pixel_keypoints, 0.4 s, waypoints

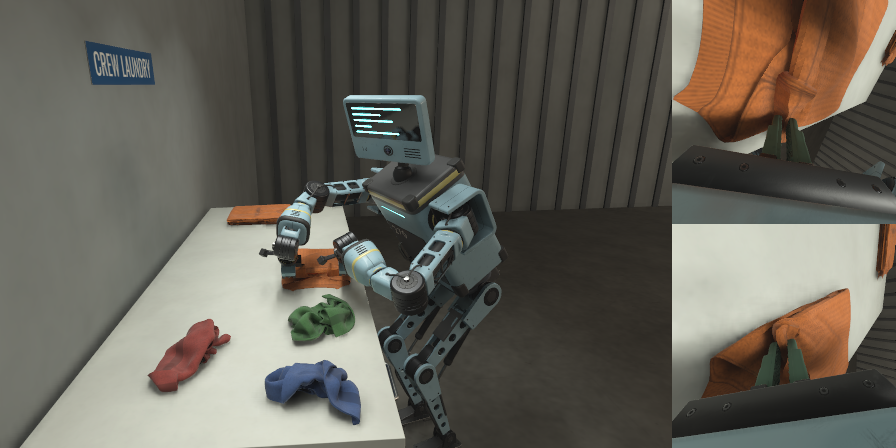R -168 174 1660, -3 47 88, -6 -88 47, 12. L 29 165 1669, -3 46 89, -5 -89 46, 8. Base. Camera 1489, -2 -96 -29

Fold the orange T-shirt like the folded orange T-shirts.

R451542507453578496453563504 L508538507507558504507573496 B500500500
